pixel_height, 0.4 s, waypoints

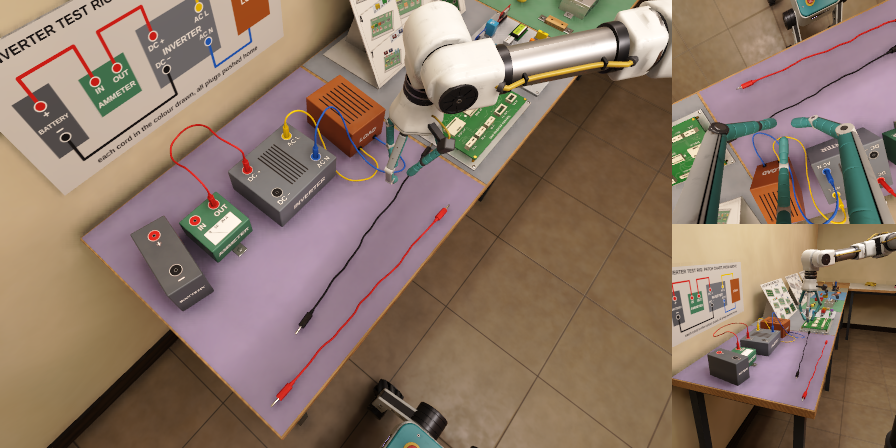R 142 672 471, 0 100 0, -100 0 7, 26, tips 0 -20 200, 17 10 199, -17 9 199. Base. Camera 819, 3 88 47, 100 -3 0

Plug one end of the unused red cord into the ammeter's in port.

R444187078500556500499t500500500i500500500m500500500 B500500500
